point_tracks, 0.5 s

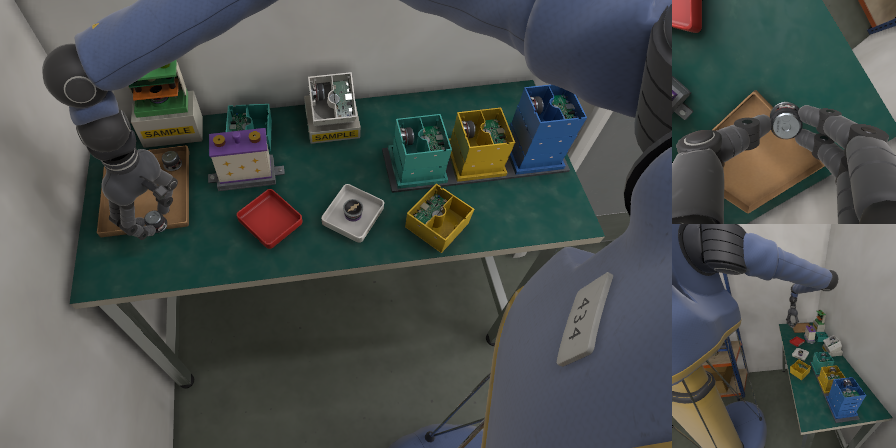R -368 -17 1071, 0 51 86, -60 69 -41, 28, tips 0 -26 176, 15 26 178, -15 25 178. Base. Camera 980, -1 -52 -85
0: (132.5, 179.7, 0.968)
1: (160.8, 206.3, 1.081)
2: (143.1, 222.7, 1.061)
3: (0.000, -0.026, 0.176)
4: (0.015, 0.026, 0.178)
5: (-0.015, 0.025, 0.178)
base: (0.000, 0.000, 0.000)

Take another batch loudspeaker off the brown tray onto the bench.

0: (183.1, 207.4, 0.980)
1: (206.4, 237.5, 1.085)
2: (190.0, 241.3, 1.081)
3: (0.000, -0.017, 0.173)
4: (0.015, 0.018, 0.176)
5: (-0.015, 0.017, 0.176)
